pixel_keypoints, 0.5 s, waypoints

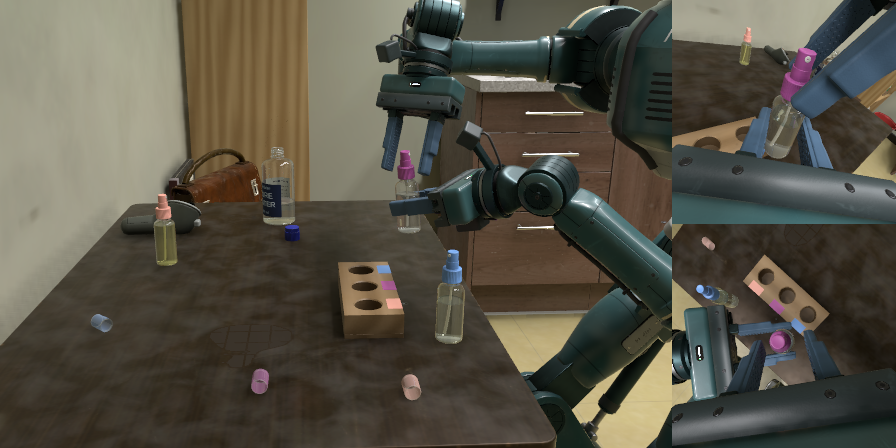R 98 -84 949, -21 98 -4, -84 -16 53, 46. L 100 -29 962, -75 8 65, 60 -33 73, 32. Base. Camera 1111, 0 -96 -29

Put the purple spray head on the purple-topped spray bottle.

R572268455589403496547395496 L646450504577465497562472503 B500500500
